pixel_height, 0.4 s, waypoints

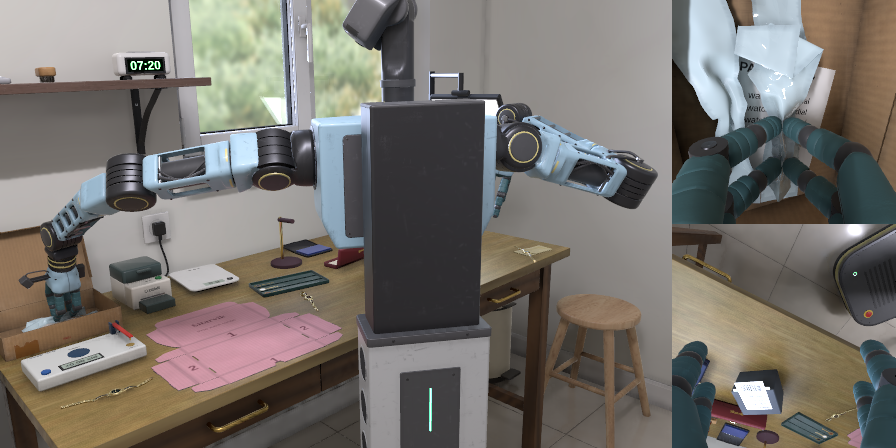R 384 334 1491, -16 97 15, -37 8 -93, 112, tips 19 -66 131, 19 66 131, -19 66 131, -19 -66 131. L -669 536 1346, -23 94 25, -63 -34 70, 0, tips 18 6 132, 19 -9 132, -19 -9 131, -19 7 131. Base. Camera 584, -1 25 97, 100 3 0

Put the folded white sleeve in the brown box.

R491202250500500500500t500500500i500500500m500500500r500500500 L063314038500500501500t501482490i500526484m500524487r500477486 B500500500
